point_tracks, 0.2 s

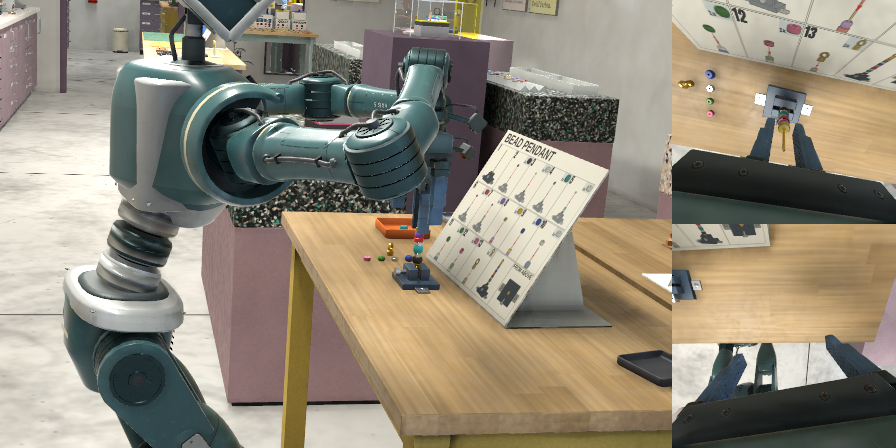R 121 -24 1556, -6 97 22, 40 23 -89, 110. L 153 1 1858, -7 97 23, 19 24 -95, 26. Base. Camera 1383, 6 -97 -23
0: (421.4, 128.3, 1.529)
1: (395.4, 198.0, 1.614)
2: (435.6, 216.7, 1.498)
10: (425.3, 157.9, 1.831)
11: (423.0, 226.5, 1.837)
12: (416.1, 220.4, 1.880)
base: (0.000, 0.000, 0.000)

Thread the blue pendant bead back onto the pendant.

0: (421.5, 128.3, 1.529)
1: (395.5, 198.1, 1.614)
2: (435.8, 216.7, 1.498)
10: (425.7, 153.5, 1.829)
11: (423.3, 222.1, 1.835)
12: (416.5, 216.1, 1.879)
